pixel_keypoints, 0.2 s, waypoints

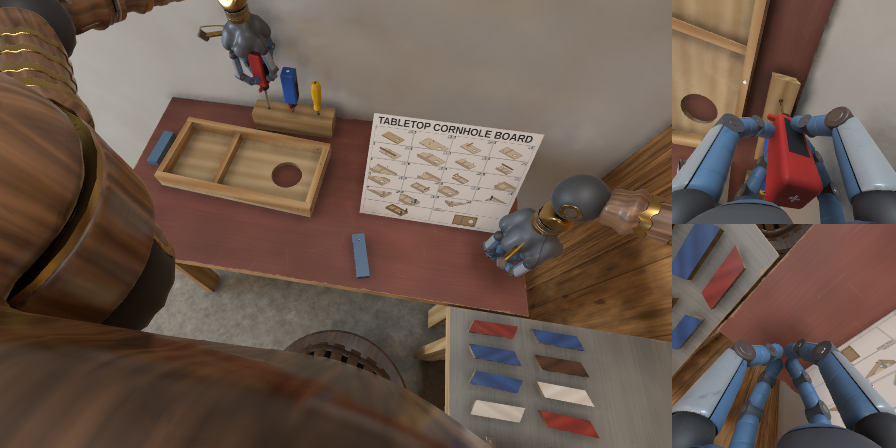R 418 81 804, 0 44 90, 12 -89 44, 12, tips 0 -15 179, 15 0 178, 0 16 179, -16 0 179. L -229 -452 969, 7 36 93, -78 -57 28, 35, tips 0 26 175, 21 -9 173, -10 -28 175, -31 9 176. Base. Camera 875, 0 -44 -90

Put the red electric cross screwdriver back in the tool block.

R690518500t500500500i500500500m500500500r500500500 L411221499419270497428279501t501480488i475504483m503528484r530496483 B500500500
